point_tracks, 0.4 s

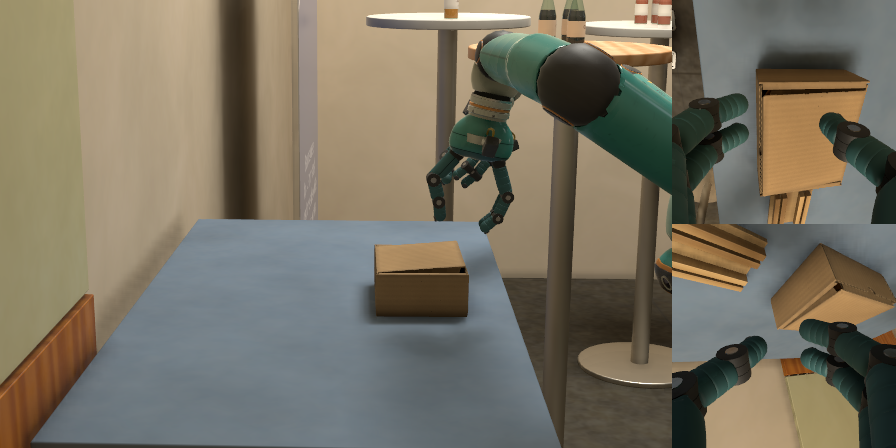R 203 -82 1897, -47 82 -33, 57 -1 -82, 23, tips 0 -21 145, 12 19 146, -12 19 147. L 185 -12 1623, -20 95 23, -98 -20 -3, 50, tips 0 34 146, 12 -33 147, -12 -33 147. Base. Camera 510, 0 -97 -23
0: (484.8, 118.9, 1.937)
1: (446.6, 175.3, 1.914)
2: (463.2, 174.2, 1.879)
3: (0.000, -0.021, 0.145)
4: (0.012, 0.019, 0.146)
5: (-0.012, 0.019, 0.147)
10: (481.9, 134.4, 1.595)
11: (439.3, 209.9, 1.622)
12: (486.2, 219.5, 1.624)
13: (0.000, 0.034, 0.146)
14: (0.012, -0.033, 0.147)
15: (-0.012, -0.033, 0.147)
base: (0.000, 0.000, 0.000)

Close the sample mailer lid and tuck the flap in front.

0: (484.7, 119.1, 1.937)
1: (446.5, 175.4, 1.914)
2: (463.2, 174.4, 1.880)
5: (-0.012, 0.020, 0.147)
10: (479.3, 136.0, 1.605)
11: (440.4, 212.1, 1.631)
12: (482.1, 220.2, 1.632)
13: (0.000, 0.029, 0.146)
14: (0.012, -0.027, 0.147)
15: (-0.012, -0.028, 0.147)
